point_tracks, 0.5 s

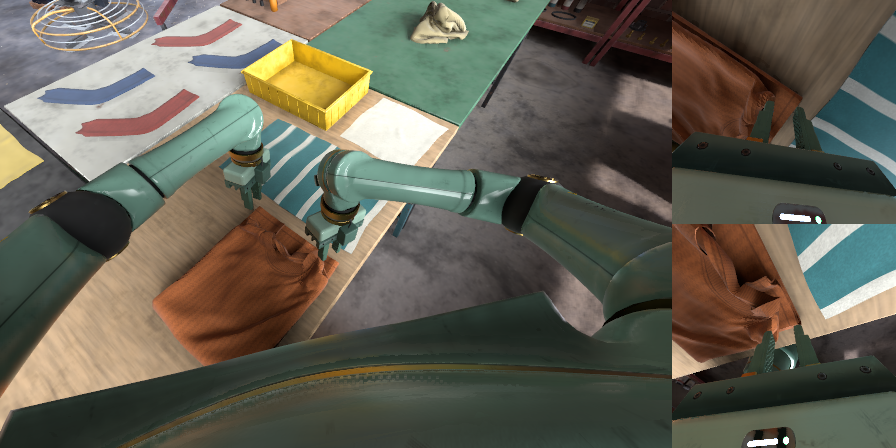R -14 58 561, -15 65 75, 77 -39 50, 28. L -205 -61 630, -14 65 75, 32 -69 65, 28. Base. Camera 1390, 0 -49 -87
0: (336.9, 212.1, 0.472)
1: (319.7, 254.3, 0.549)
2: (336.9, 244.6, 0.573)
10: (246.3, 157.6, 0.540)
11: (257.1, 192.5, 0.646)
12: (246.7, 204.7, 0.615)
base: (0.000, 0.000, 0.000)

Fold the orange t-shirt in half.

0: (337.1, 207.3, 0.459)
1: (321.2, 250.3, 0.540)
2: (338.2, 239.4, 0.563)
10: (244.0, 151.7, 0.527)
11: (257.5, 187.1, 0.635)
12: (246.5, 199.6, 0.605)
